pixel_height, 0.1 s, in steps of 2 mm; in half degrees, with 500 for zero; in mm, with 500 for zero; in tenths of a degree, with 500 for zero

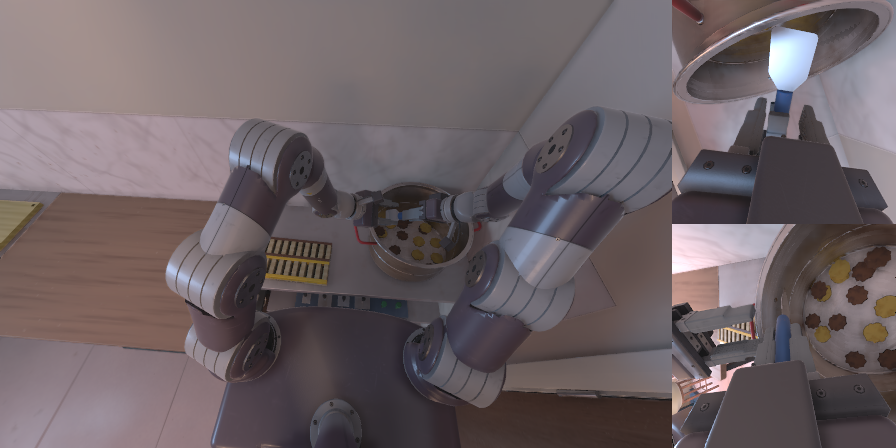R 216 571 405, -51 76 40, 86 48 19, 18. L 164 570 411, 85 49 20, 7 -47 88, 42. Base. Camera 1616, 0 84 55, 100 0 0

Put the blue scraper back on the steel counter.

R409215523500500500482 L394214520 B500500500
